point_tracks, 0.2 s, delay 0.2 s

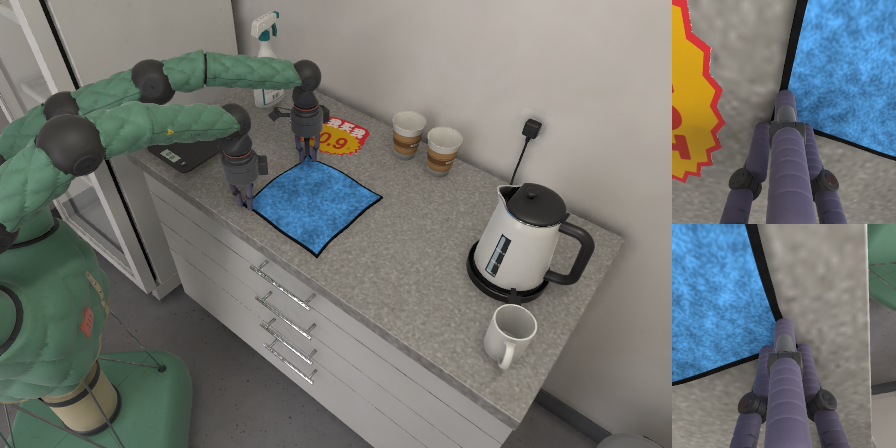R -223 -55 1263, -1 68 74, -40 67 -62, 18. L -78 -188 1389, -2 68 73, 11 73 -68, 24. Camera 906, 2 -68 -73
0: (239.4, 164.3, 1.174)
1: (249.5, 196.1, 1.275)
2: (241.8, 205.8, 1.251)
10: (305.7, 118.4, 1.301)
11: (307.4, 160.0, 1.374)
12: (306.2, 149.7, 1.404)

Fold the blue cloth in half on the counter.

0: (240.6, 165.1, 1.179)
1: (249.0, 198.6, 1.275)
2: (244.1, 204.8, 1.259)
10: (304.9, 120.8, 1.303)
11: (306.5, 160.7, 1.380)
12: (305.6, 153.1, 1.402)
